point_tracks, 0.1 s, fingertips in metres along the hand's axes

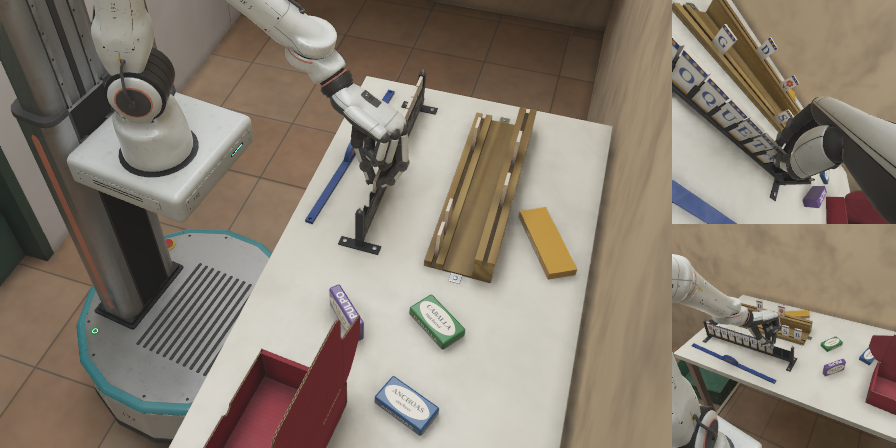R 83 -95 1435, -1 88 48, 95 17 -28, 2, tips 21 54 176, 34 77 177, 8 77 177, -14 60 80, -31 59 73. Base. Camera 1118, -2 -66 -75
0: (379.2, 118.2, 1.377)
1: (371.6, 174.4, 1.438)
2: (382.0, 176.0, 1.432)
3 thumb: (0.021, 0.054, 0.176)
4 index: (0.034, 0.077, 0.177)
5 middle: (0.008, 0.077, 0.177)
6 ring: (-0.014, 0.060, 0.080)
7 little: (-0.031, 0.059, 0.073)
base: (0.000, 0.000, 0.000)

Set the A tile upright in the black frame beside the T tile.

0: (378.8, 119.0, 1.378)
1: (371.6, 175.1, 1.439)
2: (381.3, 176.6, 1.433)
3 thumb: (0.022, 0.063, 0.173)
4 index: (0.032, 0.072, 0.176)
5 middle: (0.008, 0.072, 0.176)
6 ring: (-0.015, 0.060, 0.080)
7 little: (-0.030, 0.058, 0.073)
